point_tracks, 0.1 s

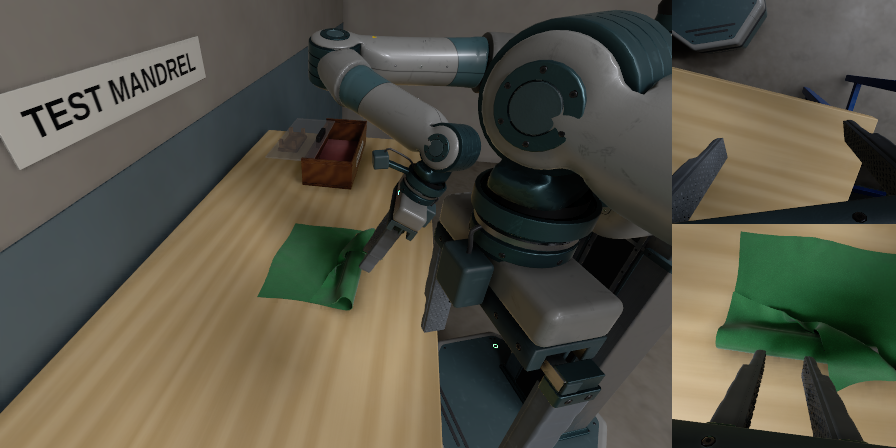R 64 62 695, -41 69 60, 22 -56 80, 40. L 120 144 333, 0 82 58, 20 57 -80, 128. Base. Camera 519, 0 -82 -58
0: (400.7, 211.6, 0.623)
1: (365.9, 265.5, 0.671)
2: (370.4, 245.7, 0.719)
10: (499.0, 285.7, 0.264)
11: (511.8, 466.7, 0.274)
12: (431.4, 316.4, 0.392)
base: (0.000, 0.000, 0.000)

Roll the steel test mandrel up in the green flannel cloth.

0: (393.7, 219.9, 0.634)
1: (360.0, 272.5, 0.682)
2: (364.8, 252.5, 0.730)
10: (498.9, 285.3, 0.264)
11: (511.8, 466.4, 0.274)
12: (431.4, 316.3, 0.392)
